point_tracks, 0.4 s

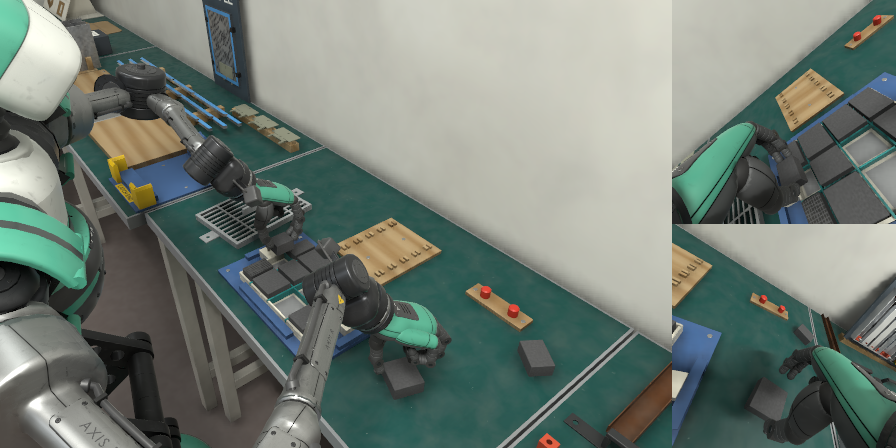R 101 199 779, 3 81 58, 95 -20 23, 63, tips 15 8 124, 24 86 125, 6 86 125, -10 40 66, -21 40 60. L -103 25 991, 4 81 59, -79 38 -48, 34, tips 15 -22 124, 24 -71 125, 7 -71 125, -10 -42 56, -22 -42 51. Base. Camera 670, -2 -82 -58
0: (407.4, 298.9, 0.709)
1: (377.2, 365.5, 0.770)
2: (429.1, 350.8, 0.789)
3: (0.015, 0.008, 0.124)
4: (0.024, 0.086, 0.125)
5: (0.006, 0.086, 0.125)
6: (-0.010, 0.040, 0.066)
7: (-0.021, 0.040, 0.060)
10: (273.4, 181.3, 0.920)
11: (267.8, 241.7, 0.978)
12: (291.9, 230.6, 1.003)
13: (0.015, -0.022, 0.124)
14: (0.024, -0.071, 0.125)
15: (0.007, -0.071, 0.125)
16: (-0.010, -0.042, 0.056)
17: (-0.022, -0.042, 0.051)
base: (0.000, 0.000, 0.000)

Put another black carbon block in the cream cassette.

0: (407.2, 298.6, 0.710)
1: (377.4, 365.1, 0.771)
2: (429.0, 350.4, 0.790)
3: (0.015, 0.007, 0.124)
5: (0.006, 0.085, 0.125)
7: (-0.022, 0.040, 0.059)
10: (271.4, 187.2, 0.920)
11: (269.0, 245.7, 0.981)
12: (286.5, 237.6, 0.999)
13: (0.016, -0.033, 0.122)
14: (0.023, -0.064, 0.124)
15: (0.006, -0.066, 0.123)
16: (-0.011, -0.043, 0.056)
17: (-0.021, -0.042, 0.051)
